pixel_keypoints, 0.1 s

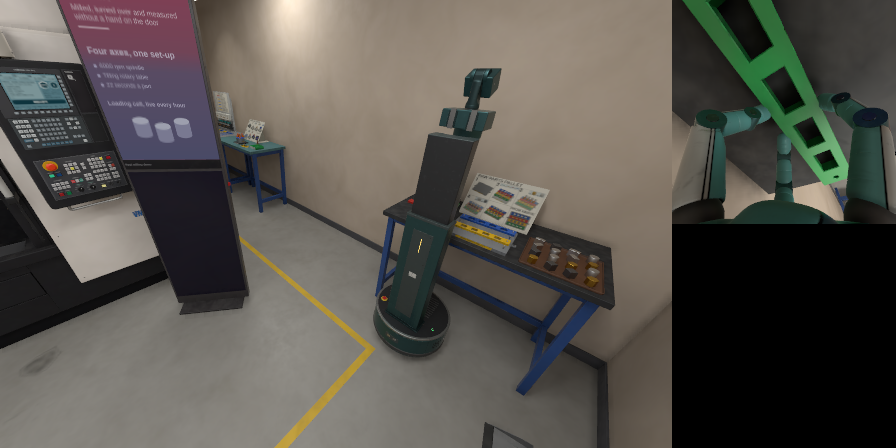R 817 -210 1926, -4 86 50, -98 -13 13, 52, tips 0 -26 149, 44 26 153, -23 13 149. Base. Camera 775, 4 -86 -50

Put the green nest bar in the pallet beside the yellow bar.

R603435486602457488596457484t500512494i460477485m518489490 B500500500
